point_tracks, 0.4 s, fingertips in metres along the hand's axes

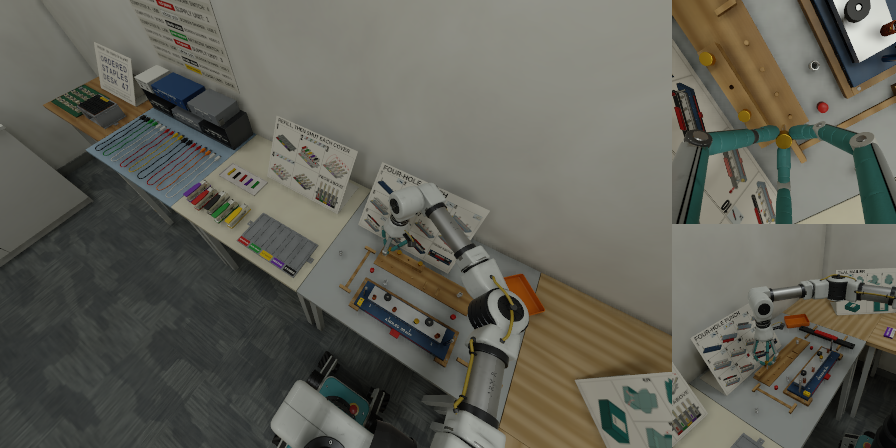R 200 95 1036, 0 54 84, -100 -4 3, 13, tips 0 -12 198, 10 7 199, -12 7 199. Base. Camera 1043, 0 -53 -85
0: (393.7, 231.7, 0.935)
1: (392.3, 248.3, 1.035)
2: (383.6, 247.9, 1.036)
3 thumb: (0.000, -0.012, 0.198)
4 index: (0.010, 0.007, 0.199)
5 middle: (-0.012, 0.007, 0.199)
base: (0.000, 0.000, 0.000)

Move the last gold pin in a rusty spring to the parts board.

0: (395.0, 226.4, 0.984)
1: (392.2, 242.3, 1.086)
2: (387.1, 242.1, 1.086)
3 thumb: (0.000, -0.002, 0.195)
4 index: (-0.004, -0.002, 0.193)
5 middle: (0.002, -0.001, 0.193)
